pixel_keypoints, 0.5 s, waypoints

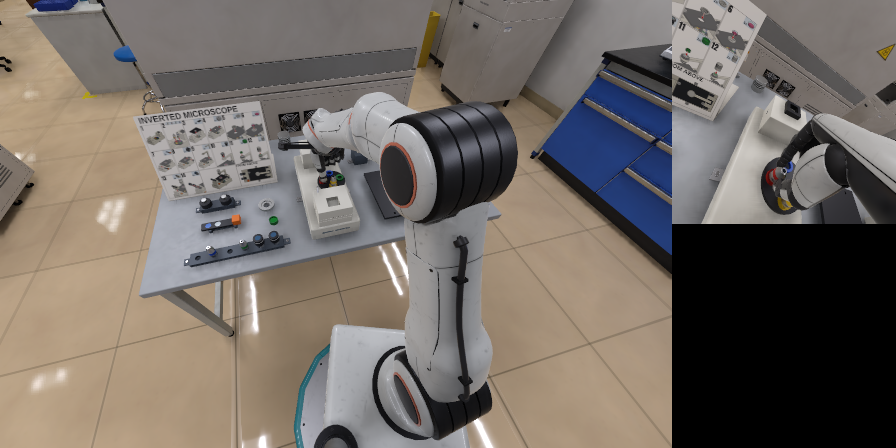R -47 -181 884, 1 59 81, 0 -81 59, 7, tips 16 47 177, 25 86 178, 10 64 99, -14 59 89, -31 58 80. Base. Camera 1434, 0 -60 -80

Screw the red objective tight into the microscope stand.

R484382500486430495486419503t502495499i500504499m500500500r500500500l501500499 B500500500
